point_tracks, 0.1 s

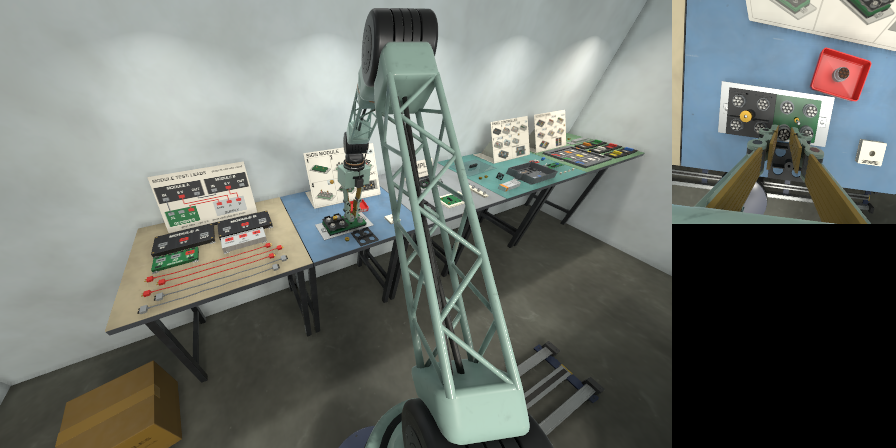R 75 -52 1128, 0 79 61, 91 -26 33, 24. Camera 1594, 0 -79 -62
0: (351.8, 190.4, 1.054)
1: (346.6, 213.4, 1.121)
2: (354.7, 211.2, 1.135)

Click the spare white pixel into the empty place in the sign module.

0: (351.8, 191.3, 1.056)
1: (348.8, 213.5, 1.127)
2: (352.5, 212.5, 1.134)
